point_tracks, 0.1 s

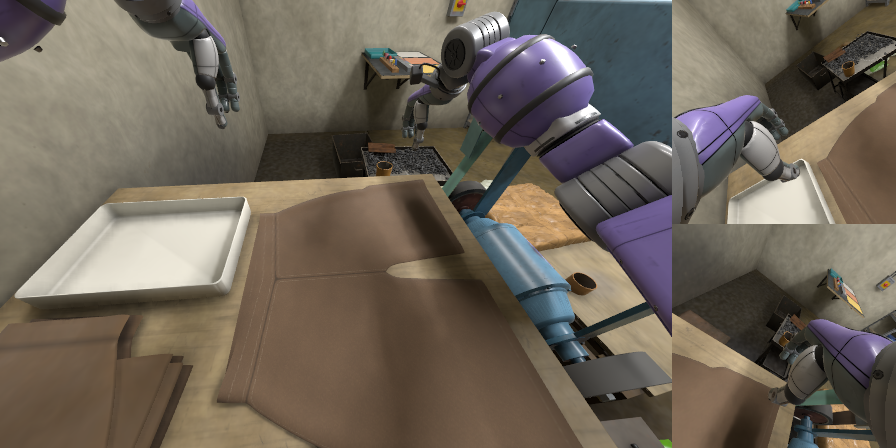R 188 -214 559, 0 69 72, -9 -72 69, 50, tips 15 15 124, 21 79 126, 4 80 125, -12 80 122. L -175 -181 356, 0 70 72, 9 71 -69, 50, tips 15 -14 124, 21 -79 126, 4 -79 125, -12 -80 122. Base. Head -6 46. Camera 411, 0 -70 -72
0: (424.3, 82.2, 0.473)
1: (415.1, 143.9, 0.535)
2: (406.2, 131.3, 0.583)
3: (0.015, 0.015, 0.124)
4: (0.021, 0.079, 0.126)
5: (0.004, 0.080, 0.125)
6: (-0.012, 0.080, 0.122)
10: (189.7, 3.4, 0.270)
11: (218.8, 117.7, 0.332)
12: (229.8, 101.7, 0.380)
13: (0.015, -0.014, 0.124)
14: (0.021, -0.079, 0.126)
15: (0.004, -0.079, 0.125)
16: (-0.012, -0.080, 0.122)
base: (0.000, 0.000, 0.000)
head: (-0.100, 0.799)

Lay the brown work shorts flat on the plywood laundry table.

0: (425.8, 87.9, 0.485)
1: (416.6, 147.6, 0.547)
2: (407.7, 134.9, 0.595)
3: (0.015, 0.014, 0.124)
10: (208.4, 46.2, 0.306)
11: (231.3, 142.1, 0.368)
12: (240.2, 124.6, 0.416)
15: (0.004, -0.080, 0.125)
16: (-0.012, -0.079, 0.122)
